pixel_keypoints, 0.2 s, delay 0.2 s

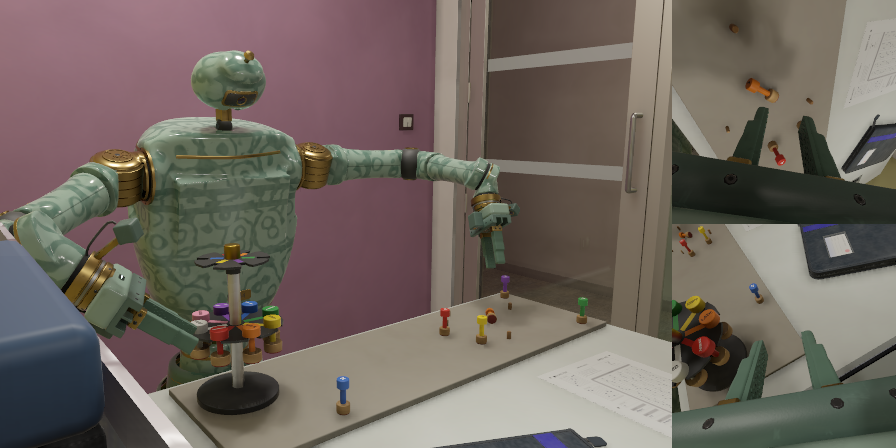R -192 143 722, 78 54 33, 28 17 -94, 36. L 363 84 1289, 6 95 -31, 24 -32 -92, 33. Base. Camera 458, -1 -98 -18

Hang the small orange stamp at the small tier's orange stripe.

R265594500 L649498516665569523643574510 B500500500
